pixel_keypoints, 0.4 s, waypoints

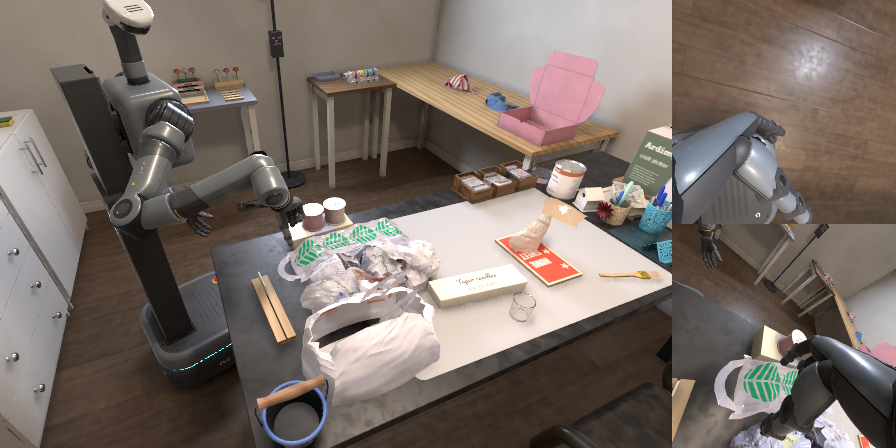R -124 21 1072, 21 83 51, 7 -54 84, 53, tips 17 -1 123, 28 94 125, 6 44 75, -13 40 66. L -616 -2 1824, 91 40 13, 35 -55 -75, 96, tips 17 13 122, 29 -106 123, 6 -107 125, -18 -107 121. Base. Camera 1570, -1 -81 -59

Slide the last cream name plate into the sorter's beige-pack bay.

R418522494428581510424559499t500500500i500500500m500500500r500500499 L350483500m500500500 B500500500
